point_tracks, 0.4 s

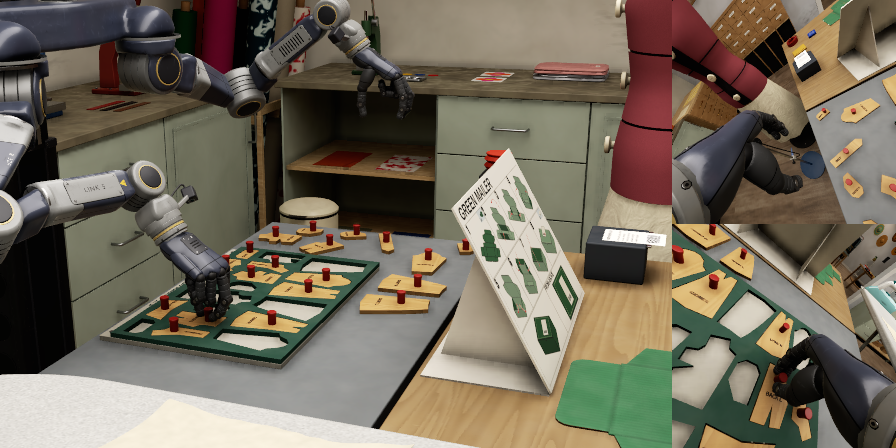R -212 145 1531, 1 95 32, 90 13 -41, 12, tips 14 31 125, 24 56 126, 6 59 125, -10 41 63, -22 39 57. L 101 -241 1967, 0 96 29, -98 -5 18, 67, tips 15 -5 124, 24 -85 125, 6 -89 125, -10 -40 66, -21 -39 60. Base. Camera 612, -1 -96 -29
0: (204.5, 241.9, 1.493)
1: (200.5, 307.7, 1.538)
2: (216.4, 310.9, 1.525)
3: (0.014, 0.031, 0.125)
4: (0.024, 0.056, 0.126)
5: (0.006, 0.059, 0.125)
6: (-0.010, 0.041, 0.063)
7: (-0.022, 0.039, 0.057)
10: (382.5, 54.6, 1.932)
11: (361.9, 110.4, 1.974)
12: (401.8, 111.5, 1.959)
13: (0.015, -0.005, 0.124)
14: (0.024, -0.085, 0.125)
15: (0.006, -0.089, 0.125)
16: (-0.010, -0.040, 0.066)
17: (-0.021, -0.039, 0.060)
base: (0.000, 0.000, 0.000)

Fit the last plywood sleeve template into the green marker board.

0: (200.4, 232.0, 1.456)
1: (191.9, 298.5, 1.506)
2: (217.2, 304.3, 1.483)
3: (0.015, 0.024, 0.124)
4: (0.024, 0.070, 0.125)
5: (0.006, 0.069, 0.125)
6: (-0.010, 0.041, 0.065)
7: (-0.021, 0.039, 0.060)
10: (399.7, 85.8, 1.876)
11: (386.2, 143.7, 1.907)
12: (411.3, 142.9, 1.914)
13: (0.015, -0.023, 0.124)
14: (0.024, -0.071, 0.125)
15: (0.006, -0.070, 0.125)
17: (-0.021, -0.040, 0.061)
